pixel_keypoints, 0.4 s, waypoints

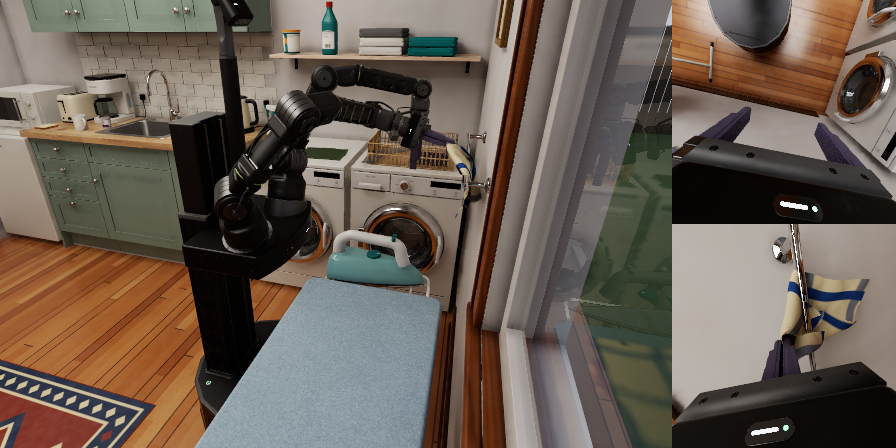R 358 -255 1280, 93 35 -7, -27 83 48, 2. L 298 -236 1533, 0 90 44, 30 -42 86, 110. Camera 1530, -1 -90 -44

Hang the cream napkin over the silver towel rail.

R565381525601400528596413531 L580357500580398500575413500
